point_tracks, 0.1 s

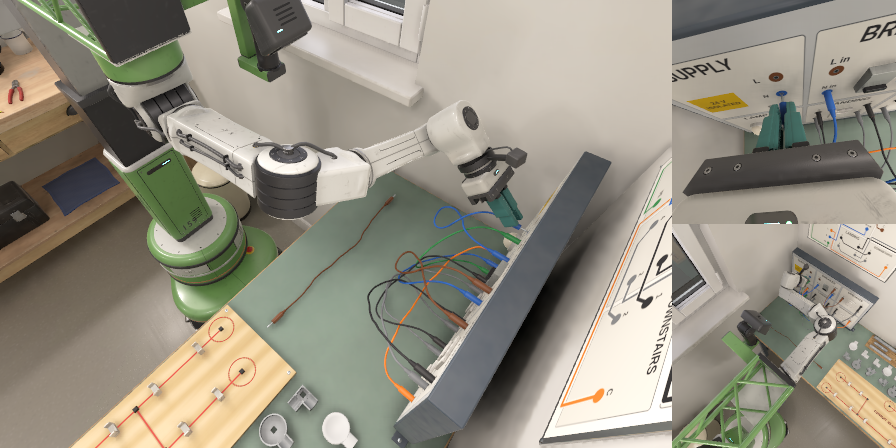R 357 -12 688, 59 77 22, -66 62 -43, 10. Base. Camera 1691, -2 -58 -81
0: (480.9, 169.3, 0.662)
1: (513.4, 212.5, 0.694)
2: (507.0, 221.5, 0.681)
base: (0.000, 0.000, 0.000)

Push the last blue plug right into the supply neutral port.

0: (486.7, 172.1, 0.657)
1: (518.2, 216.9, 0.687)
2: (513.9, 223.1, 0.679)
